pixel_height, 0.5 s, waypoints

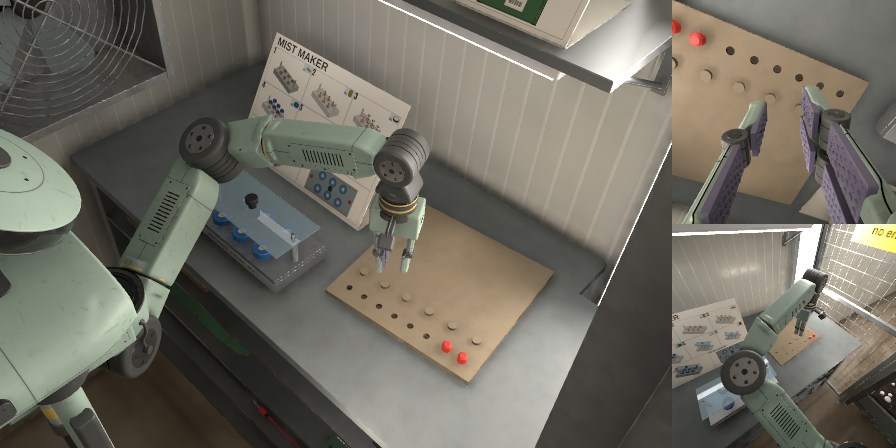R 102 899 796, 1 100 3, -95 0 31, 28. Camera 1074, 0 71 70, 100 0 0

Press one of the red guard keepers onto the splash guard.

R445314108497481501500
